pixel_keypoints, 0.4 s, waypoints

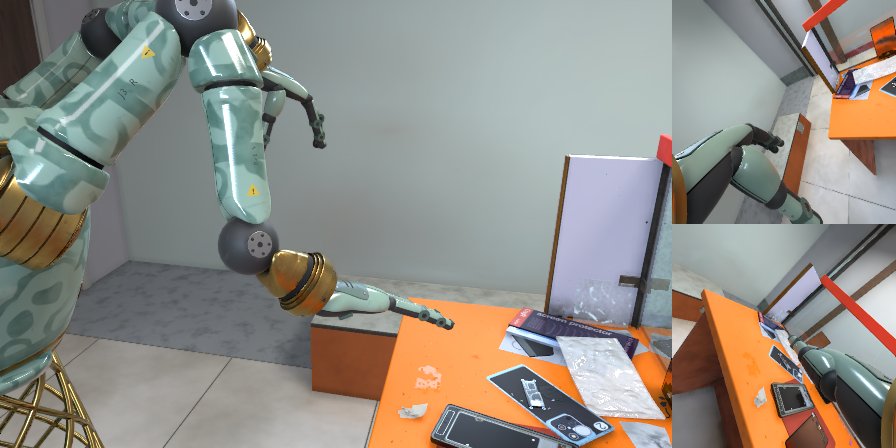R 41 147 588, 20 91 37, 94 -28 19, 25, tips 47 87 62, 22 121 81, 4 129 86. L -64 -112 755, 0 94 33, -81 20 -55, 81, tips 13 10 103, 18 -89 104, 3 -89 105. Camera 1070, -1 -94 -33

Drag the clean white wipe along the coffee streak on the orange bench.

R516553498520704500554686498t500500500i500501500m500500500
